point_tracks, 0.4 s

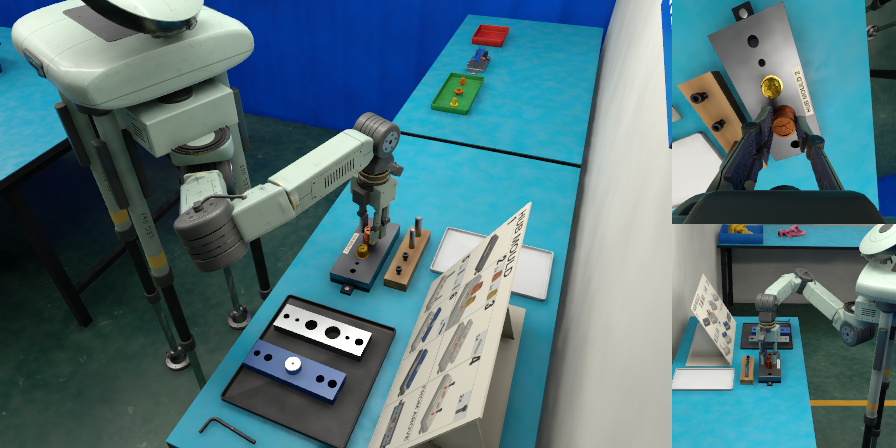R 77 12 1136, 1 73 68, -71 -48 52, 29. Base. Camera 1620, -4 -76 -65
0: (372.2, 185.8, 1.054)
1: (378.1, 233.6, 1.123)
2: (361.7, 223.0, 1.149)
base: (0.000, 0.000, 0.000)

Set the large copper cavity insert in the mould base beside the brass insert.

0: (370.5, 185.5, 1.059)
1: (373.1, 230.8, 1.133)
2: (366.2, 226.6, 1.144)
